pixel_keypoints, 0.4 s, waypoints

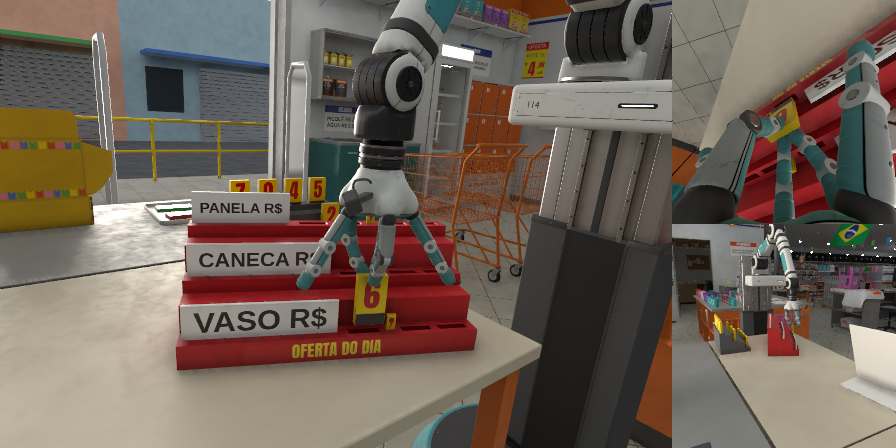R 50 69 573, -6 96 26, -21 -26 94, 7, tips 0 -13 145, 100 -32 140, 6 9 146, -6 9 145, -100 -33 140. Base. Camera 338, 6 -96 -26

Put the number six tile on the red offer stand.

R542447501538579497532566505t500526480i501500500m488479483r511480484l499500500 B500499500
